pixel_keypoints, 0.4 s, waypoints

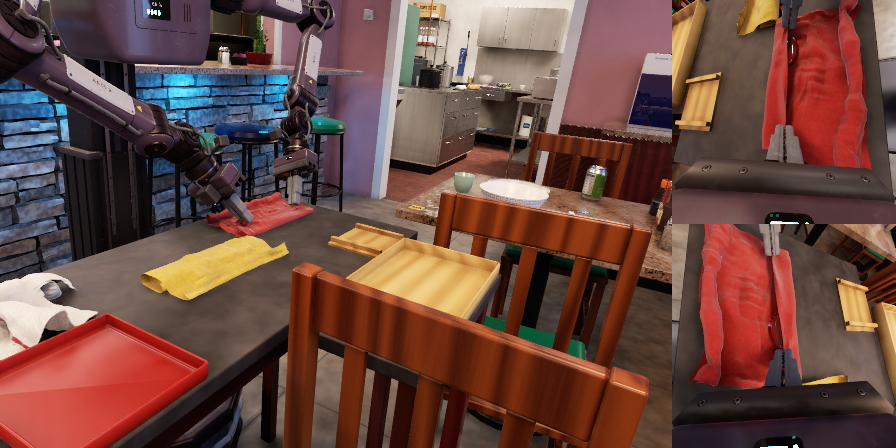R -195 -15 1047, 54 69 48, 80 -23 -56, 2. L -103 -58 1206, 0 95 -32, -81 18 55, 2. Base. Camera 379, 8 -94 -33

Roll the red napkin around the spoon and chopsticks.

R370428502402491504411487500 L459398500452466503461462499 B500500500
